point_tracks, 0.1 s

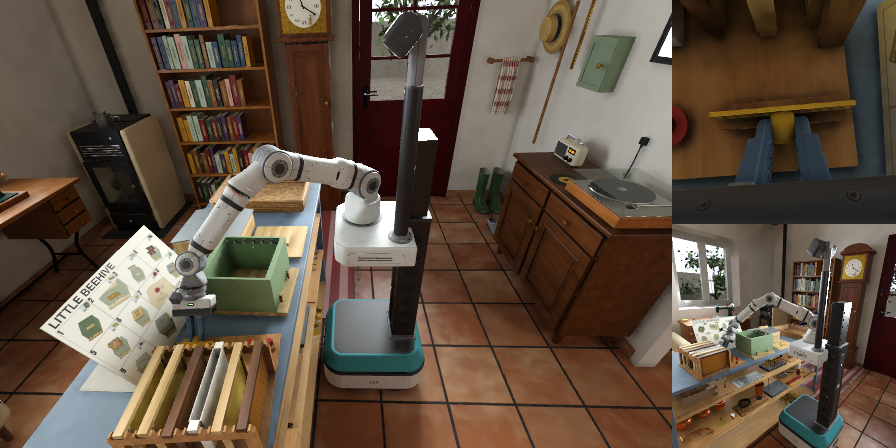R -409 335 924, 5 100 5, -100 5 0, 17. Base. Camera 1647, -4 -83 -55
0: (193.1, 296.5, 0.918)
1: (202.4, 336.3, 0.924)
2: (189.9, 337.0, 0.924)
base: (0.000, 0.000, 0.000)

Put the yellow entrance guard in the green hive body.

0: (192.7, 295.5, 0.915)
1: (199.1, 335.6, 0.922)
2: (192.3, 335.9, 0.922)
